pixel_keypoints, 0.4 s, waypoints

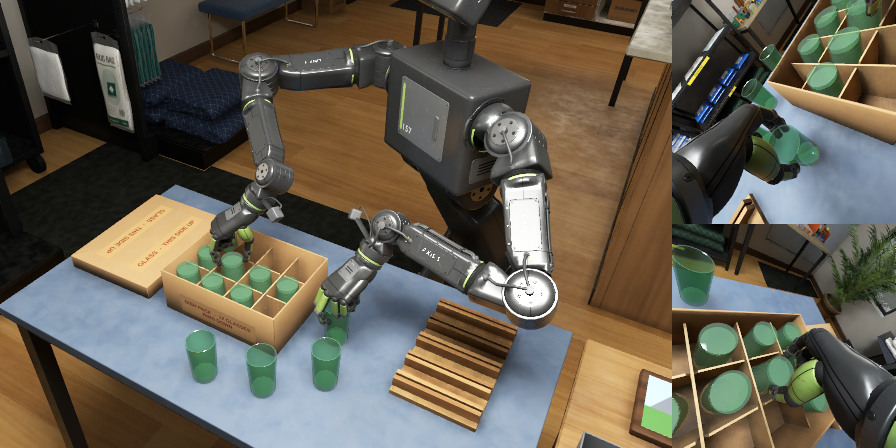R -235 78 1344, -4 80 60, -96 13 -25, 28, tips 16 17 125, 16 75 126, 7 44 63, -10 42 56, -22 42 51. L 5 185 1257, -3 80 59, 86 -29 43, 49, tips 15 -14 124, 24 -80 125, 6 -77 125, -10 -41 64, -21 -39 58. Base. Camera 981, 3 -80 -60

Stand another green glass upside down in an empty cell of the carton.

R393493505408554505384559504t500498500i500502500m500500500r500500500l500500500 L504555492512614489491627495t502473495i499516498m500513497r500500496l501499496 B500500500
